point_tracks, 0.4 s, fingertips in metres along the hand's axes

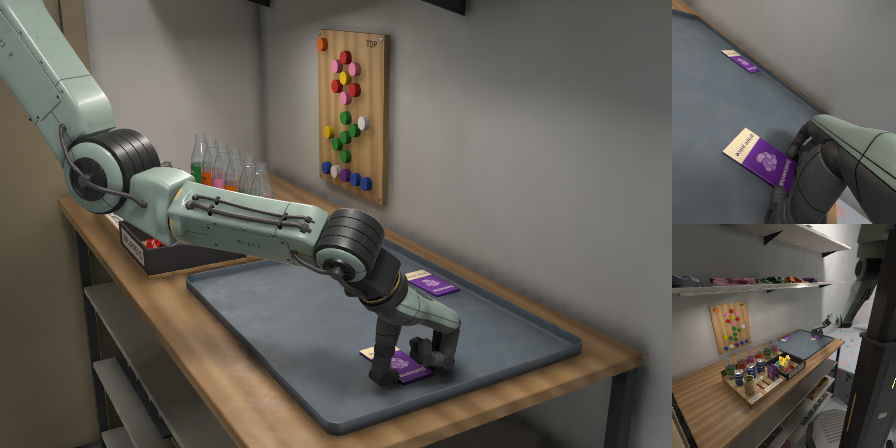R 107 214 1023, -1 94 34, 85 -17 50, 30, tips 21 23 131, 21 90 132, 8 52 82, -13 49 73. Base. Camera 523, 0 -95 -31
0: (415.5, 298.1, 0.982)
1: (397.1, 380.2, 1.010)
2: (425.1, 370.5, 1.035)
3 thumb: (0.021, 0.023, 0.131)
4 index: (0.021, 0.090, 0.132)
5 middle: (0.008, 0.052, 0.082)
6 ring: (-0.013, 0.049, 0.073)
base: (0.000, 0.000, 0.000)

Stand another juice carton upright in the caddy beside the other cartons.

0: (415.2, 293.6, 0.980)
1: (397.7, 375.6, 1.009)
2: (423.7, 366.7, 1.032)
3 thumb: (0.021, 0.025, 0.132)
4 index: (0.022, 0.087, 0.132)
5 middle: (0.008, 0.053, 0.080)
6 ring: (-0.013, 0.051, 0.071)
